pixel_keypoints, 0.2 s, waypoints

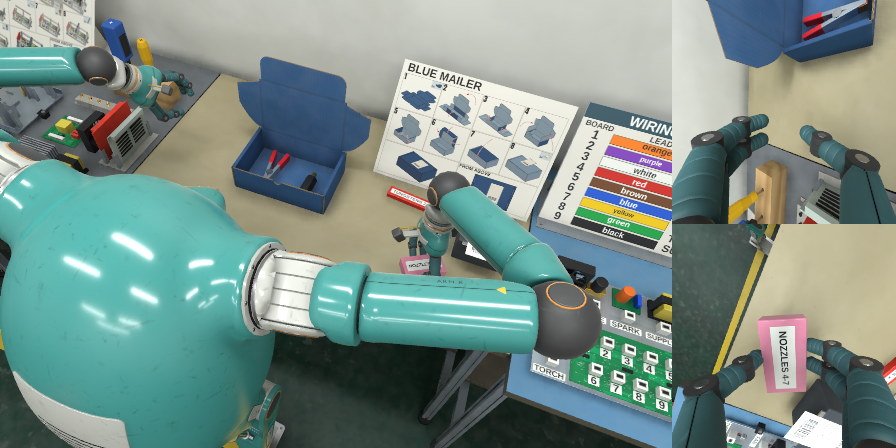R 184 85 985, -5 60 80, -17 -79 58, 43, tips 0 -30 145, 12 30 146, -12 30 146. L -374 -298 1125, 42 6 91, -31 95 8, 34, tips 0 26 145, 12 -25 147, -12 -25 146. Base. Camera 1734, 5 -59 -80

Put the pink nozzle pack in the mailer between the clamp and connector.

R556438528554505531542481518t500516495i500487497m500487497 L307292501344330500349302501t500500500i500500500m500500500 B499500500
